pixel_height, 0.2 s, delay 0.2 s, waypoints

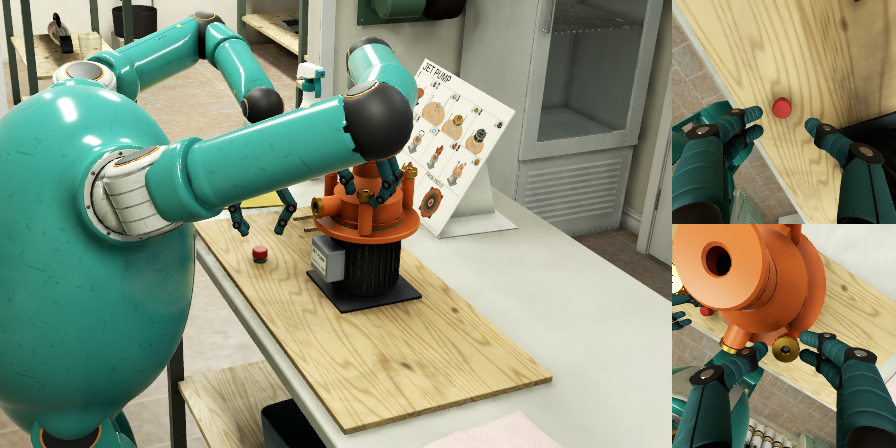R 68 582 1403, 2 98 18, 85 8 -51, 34, tips 0 -27 145, 12 25 146, -12 25 146. L -112 729 1570, -1 100 1, 100 1 -1, 46, tips 0 32 145, 12 -31 147, -12 -31 147. Base. Camera 813, 2 42 91, 100 -4 0

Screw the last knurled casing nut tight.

R363191232499395480501t500499500i500501500m500501500 L261226085499501500501t500500500i500499500m500500500 B500500500
